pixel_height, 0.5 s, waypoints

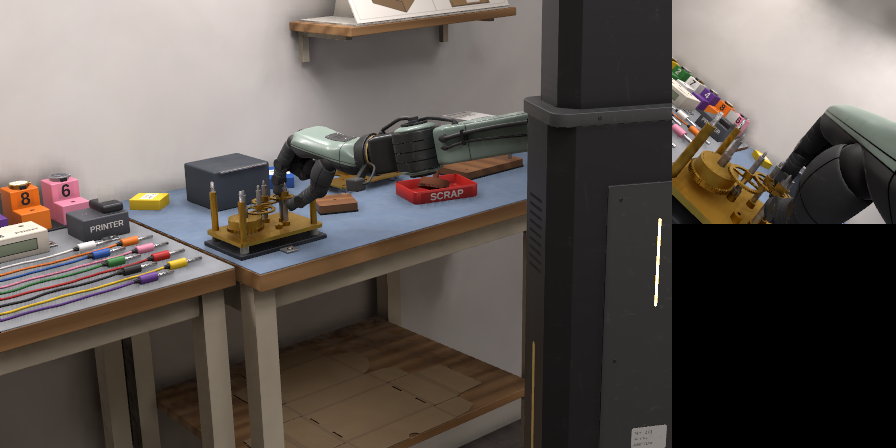R -97 429 1617, -51 76 41, -61 -65 45, 5, tips 20 38 148, 21 70 150, 8 55 76, -14 51 67. Base. Camera 510, -1 29 96, 100 4 0

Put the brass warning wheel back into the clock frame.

R286192080500500500507t500493500i499507500m500499501r500500501 B500500500
